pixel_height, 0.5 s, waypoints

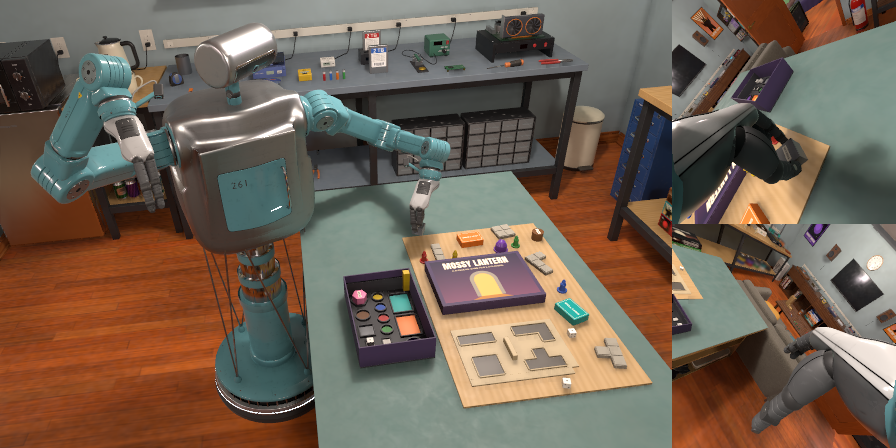R -377 483 871, 0 100 0, 44 0 -90, 96, tips 15 -12 123, 21 106 124, 4 106 125. L 189 893 1309, 0 100 0, 38 0 92, 15, tips 15 -25 124, 16 -68 125, 6 -44 69. Base. Camera 958, -3 56 83, 100 6 0

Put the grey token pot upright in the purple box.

R150188474 L411226111498487504486t501485496i501514496m500500495 B500500500
